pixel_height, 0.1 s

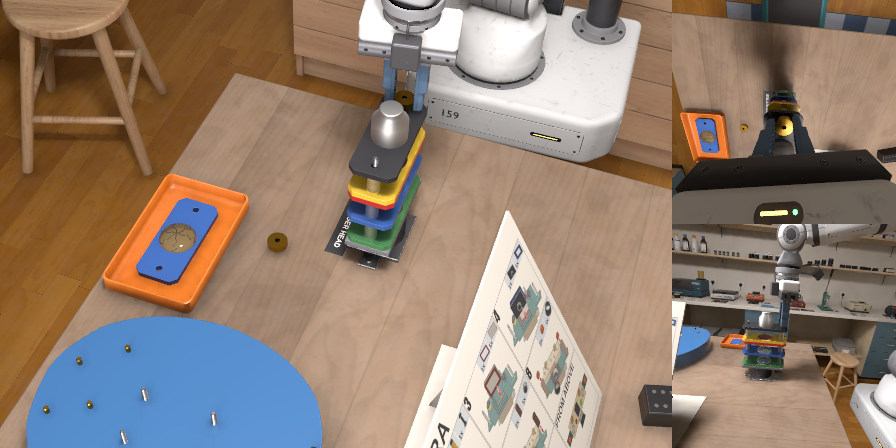R 94 814 885, 0 100 -1, 98 0 -18, 23. Camera 1011, 1 76 64, 100 -2 0

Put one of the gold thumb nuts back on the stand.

R403096197500501500477
